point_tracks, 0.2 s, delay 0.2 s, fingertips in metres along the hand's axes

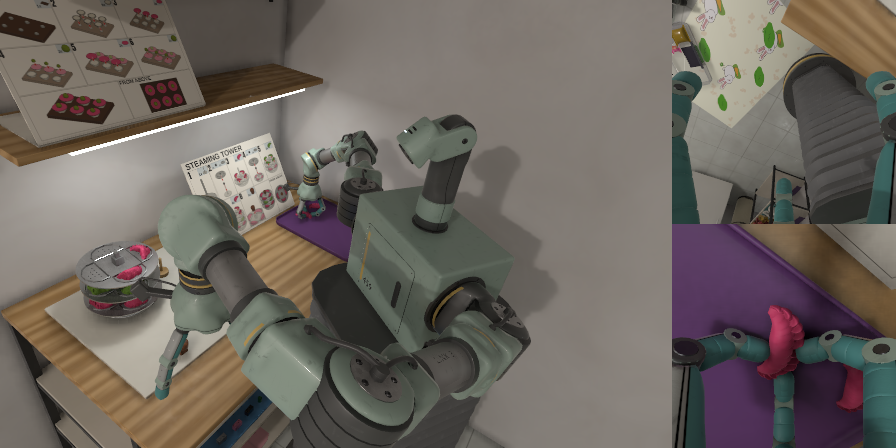R -114 -33 1665, -13 83 54, 52 -41 75, 24, tips 0 -21 132, 17 10 132, -17 10 132. L -198 200 650, -12 83 55, -43 -54 72, 142, tips 0 82 147, 71 -41 147, -71 -41 147. Base. Camera 1721, 13 -83 -55
0: (309.0, 188.0, 1.600)
1: (302.9, 216.8, 1.649)
2: (309.3, 212.4, 1.682)
3 thumb: (0.000, -0.021, 0.132)
4 index: (0.017, 0.010, 0.132)
5 middle: (-0.017, 0.010, 0.132)
10: (203.2, 295.4, 0.584)
11: (196.6, 315.7, 0.708)
12: (219.4, 396.4, 0.592)
13 thumb: (0.000, 0.082, 0.147)
14 index: (0.071, -0.041, 0.147)
15 middle: (-0.071, -0.041, 0.147)
base: (0.000, 0.000, 0.000)

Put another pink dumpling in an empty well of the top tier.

0: (308.7, 187.8, 1.599)
1: (303.2, 216.2, 1.650)
2: (308.6, 212.5, 1.678)
3 thumb: (0.000, -0.019, 0.131)
4 index: (0.013, 0.008, 0.130)
5 middle: (-0.013, 0.008, 0.130)
10: (203.3, 295.2, 0.584)
11: (196.7, 315.5, 0.708)
12: (219.5, 396.2, 0.592)
